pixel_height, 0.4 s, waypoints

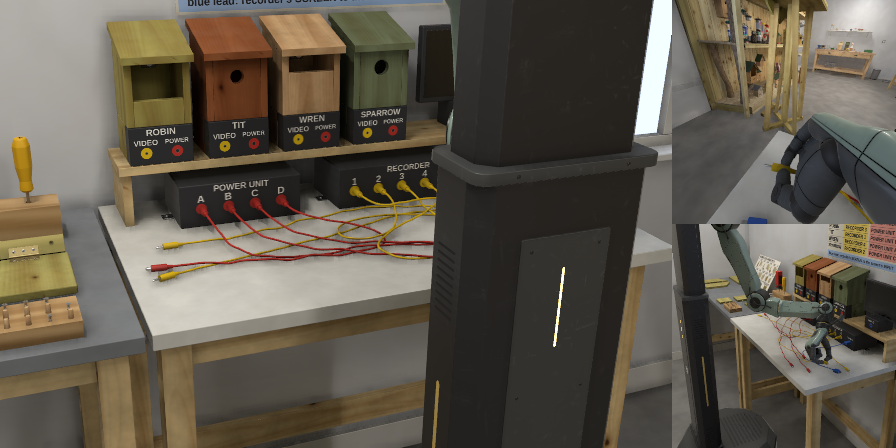R 536 576 1625, 44 86 26, 50 0 -86, 0, tips 23 41 128, 25 66 130, 8 53 79, -13 49 71. Base. Camera 630, 1 36 93, 100 -1 0

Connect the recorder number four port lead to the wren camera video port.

R599201055500499500500t500504498i501496498m500501497r500503497
